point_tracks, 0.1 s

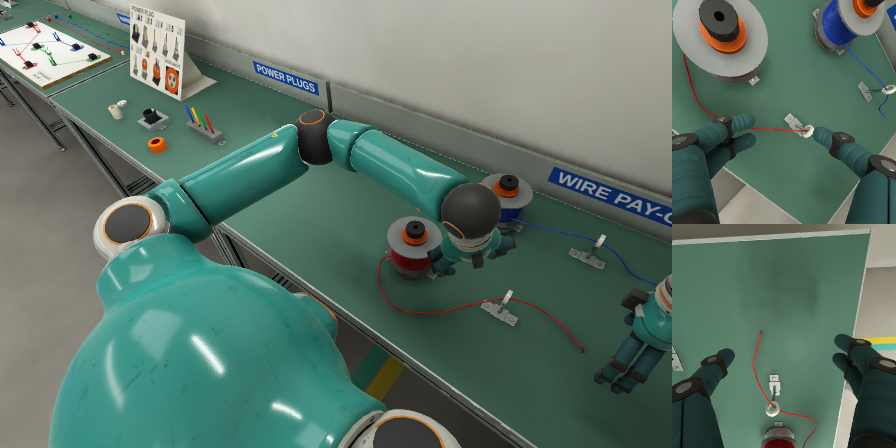R 453 198 569, 9 65 75, -64 62 -46, 110, tips 0 -65 145, 12 63 146, -12 63 147. L 248 67 664, 32 36 88, 93 -28 -23, 60, tips 0 39 138, 12 -38 139, -12 -38 139. Base. Camera 744, -9 -65 -76
0: (667.1, 312.4, 0.478)
1: (631.8, 317.4, 0.599)
2: (609.5, 381.6, 0.539)
3: (0.000, -0.065, 0.145)
4: (0.012, 0.063, 0.146)
5: (-0.012, 0.063, 0.147)
10: (469.2, 238.7, 0.559)
11: (491.3, 253.7, 0.655)
12: (447.3, 264.9, 0.673)
13: (0.000, 0.039, 0.138)
14: (0.012, -0.038, 0.139)
15: (-0.012, -0.038, 0.139)
base: (0.000, 0.000, 0.000)

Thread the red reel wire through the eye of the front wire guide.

done
